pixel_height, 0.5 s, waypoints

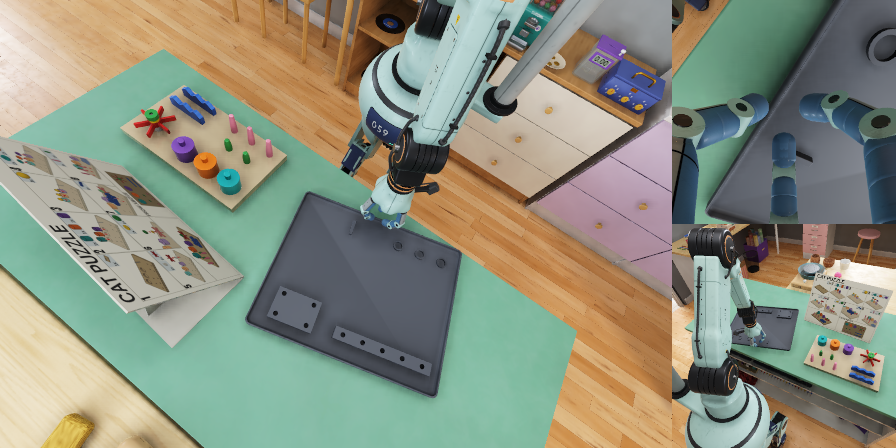R 204 643 328, 0 100 0, -34 0 -94, 25, tips 0 -21 147, 18 10 147, -18 10 147. Base. Camera 688, 13 90 42, 99 -14 0

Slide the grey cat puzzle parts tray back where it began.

R376218019500500500501i500500500m500500500
